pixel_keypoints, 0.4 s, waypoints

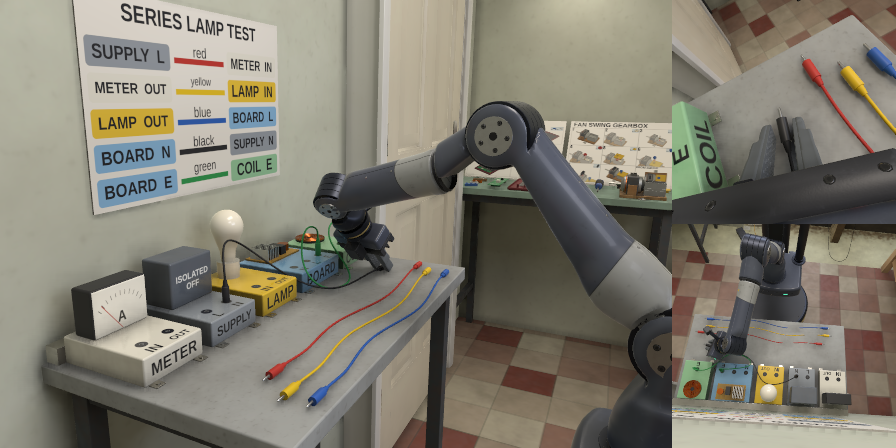R 97 85 1164, 44 61 65, 76 13 -64, 21. Base. Camera 356, 0 -98 -22

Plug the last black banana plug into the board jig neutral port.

R522508500540557495548560506 B500500500
